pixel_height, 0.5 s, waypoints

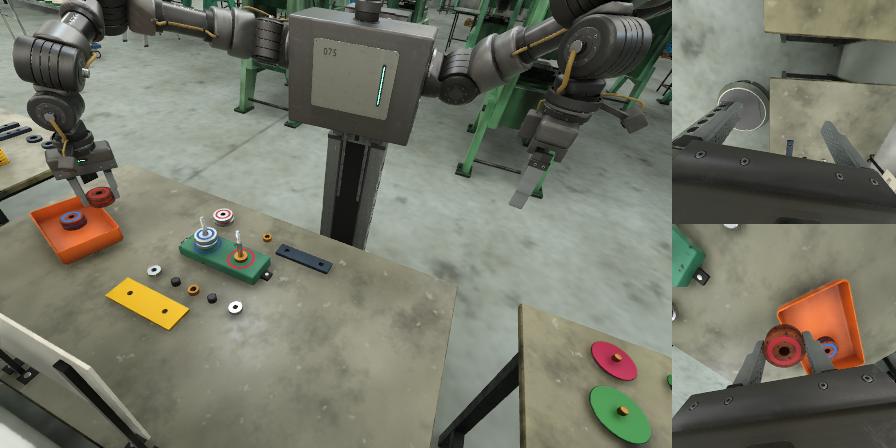R -500 489 607, 1 100 0, -81 1 -59, 50. L 349 274 460, 0 100 0, -54 0 -84, 110. Base. Camera 612, 6 65 76, 100 -10 0

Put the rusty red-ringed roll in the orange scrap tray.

R074214081500500500490 L523183339 B500500500
